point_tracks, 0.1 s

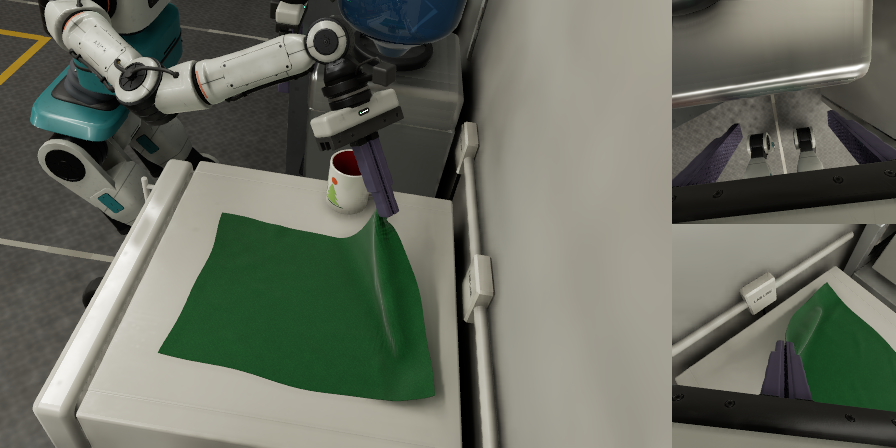R 79 -26 847, 34 90 28, -80 43 -41, 1. L -104 -346 1243, -10 70 70, -12 69 -71, 128. Camera 717, 10 -70 -70
0: (361.1, 132.6, 0.813)
1: (391.5, 203.5, 0.851)
2: (380.8, 209.3, 0.842)
10: (291.3, 18.6, 1.159)
11: (282.6, 86.9, 1.191)
12: (294.6, 54.3, 1.296)

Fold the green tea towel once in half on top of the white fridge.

0: (343.0, 110.3, 0.786)
1: (368.8, 187.1, 0.824)
2: (356.8, 191.4, 0.819)
10: (291.2, 18.6, 1.159)
11: (282.6, 86.9, 1.191)
12: (294.6, 54.3, 1.296)
